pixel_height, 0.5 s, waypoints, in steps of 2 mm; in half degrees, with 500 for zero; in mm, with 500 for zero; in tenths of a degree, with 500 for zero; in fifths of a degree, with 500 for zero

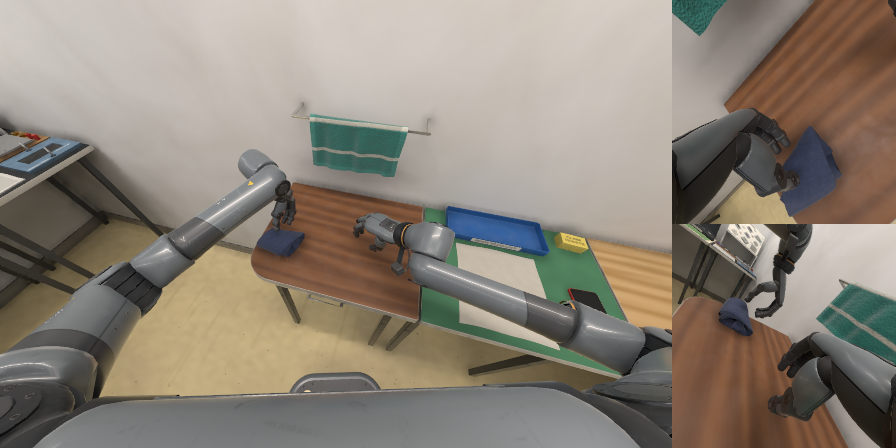R 89 549 377, -20 95 24, -64 -31 70, 39, tips 17 19 124, 26 75 125, 6 75 125, -15 75 121. L -172 559 448, -19 90 -39, -37 -43 -82, 37, tips 17 -20 124, 26 -74 125, 6 -74 125, -15 -74 121. Base. Head -2 52. Camera 1442, 0 78 62, 100 0 0

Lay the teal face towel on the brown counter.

R365239447500500500501t500500500i500500500m500500500r500500500 L272231448560501472507t500504500i501497500m500497500r499497500 B500500500
